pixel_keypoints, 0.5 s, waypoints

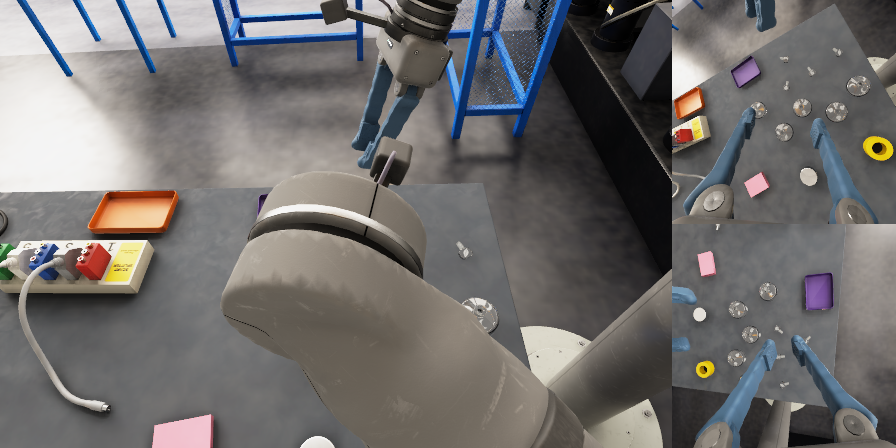R 44 -99 537, -27 69 67, -17 -72 67, 24. L 5 54 434, 3 11 99, 81 57 -9, 88. Camera 581, -7 -62 -78

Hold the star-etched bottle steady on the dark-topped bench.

R492386559456507530449472525 L417646788473590727394585700
